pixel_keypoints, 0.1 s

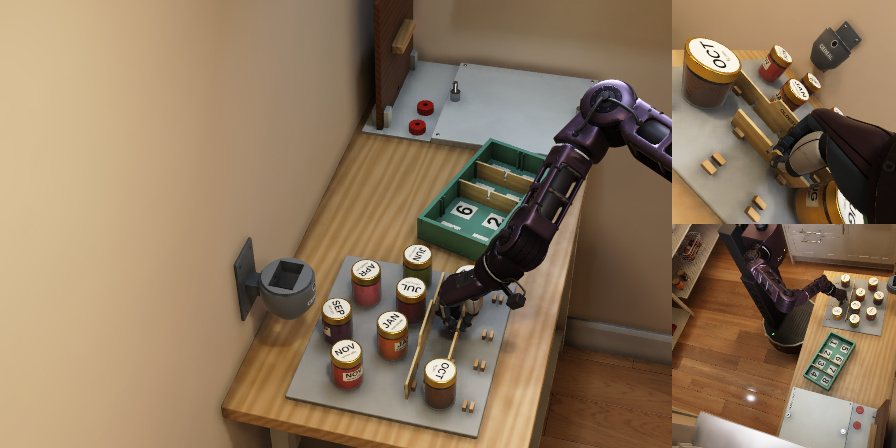R 204 171 1861, 4 75 66, -99 -5 12, 2, tips 13 31 105, 17 45 106, 3 46 105, -11 40 103, -23 42 92. Base. Camera 1417, -4 -75 -66

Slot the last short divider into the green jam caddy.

R622562494625640495615639494t500504499i500496499m500499500r500499500l500500500 B500500500
